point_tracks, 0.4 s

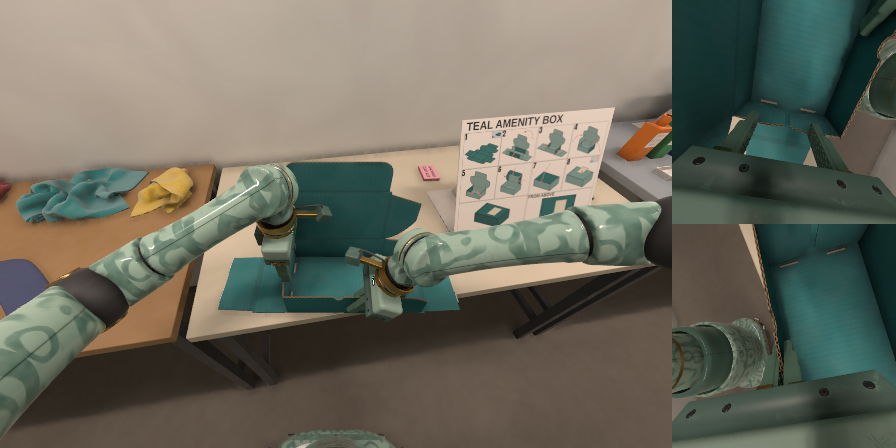R 37 173 536, -49 58 65, 1 -74 67, 3. L -105 81 556, 1 65 76, -1 76 -65, 70. Base. Head 0 49. Camera 1335, 0 -66 -75
0: (387.8, 280.0, 0.458)
1: (352.8, 309.7, 0.529)
2: (352.4, 299.4, 0.544)
10: (277.7, 224.8, 0.464)
11: (284.6, 278.2, 0.527)
12: (289.9, 243.2, 0.585)
base: (0.000, 0.000, 0.000)
head: (0.000, 0.850)

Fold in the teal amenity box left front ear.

0: (388.5, 278.6, 0.456)
1: (353.8, 312.9, 0.521)
2: (353.2, 294.1, 0.549)
10: (277.8, 225.8, 0.469)
11: (284.5, 279.0, 0.531)
12: (289.9, 244.5, 0.589)
